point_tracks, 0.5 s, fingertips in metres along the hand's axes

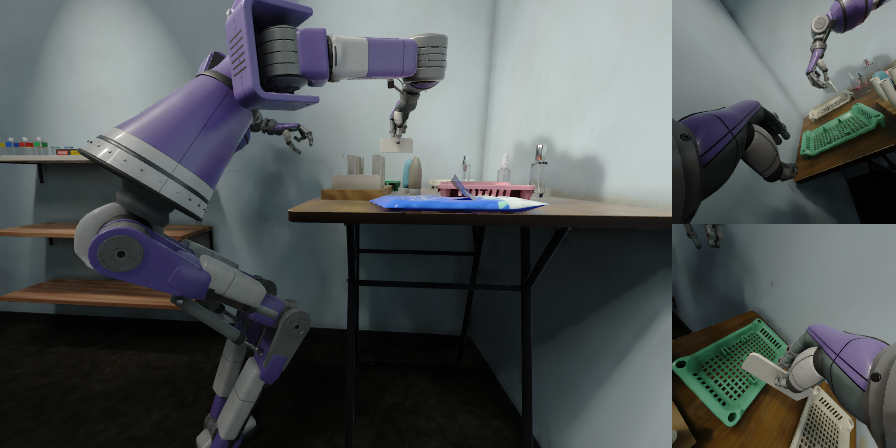R 216 -296 1071, 0 99 16, -17 -16 97, 0, tips 15 39 124, 23 54 126, 5 54 125, -10 43 56. L -129 -313 1227, 57 80 19, -82 58 2, 40, tips 15 -20 124, 24 -75 125, 6 -75 125, -10 -40 66. Base. Camera 806, 0 -99 -16
0: (397.2, 103.7, 1.052)
1: (397.1, 139.0, 1.061)
2: (395.0, 139.6, 1.080)
3 thumb: (0.015, 0.039, 0.124)
4 index: (0.023, 0.054, 0.126)
5 middle: (0.005, 0.054, 0.125)
6 ring: (-0.010, 0.043, 0.056)
10: (285.6, 120.5, 1.205)
11: (297.3, 150.3, 1.228)
12: (309.3, 141.7, 1.227)
13 thumb: (0.015, -0.020, 0.124)
14 index: (0.024, -0.075, 0.125)
15 middle: (0.006, -0.075, 0.125)
16 ring: (-0.010, -0.040, 0.066)
base: (0.000, 0.000, 0.000)

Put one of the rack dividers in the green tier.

0: (396.8, 103.5, 1.052)
1: (396.7, 138.8, 1.061)
2: (394.7, 139.4, 1.080)
3 thumb: (0.019, 0.057, 0.118)
4 index: (0.021, 0.043, 0.122)
5 middle: (0.005, 0.047, 0.122)
10: (285.3, 120.5, 1.205)
11: (297.0, 150.3, 1.228)
12: (308.9, 141.8, 1.227)
15 middle: (0.006, -0.074, 0.125)
base: (0.022, -0.018, 0.051)
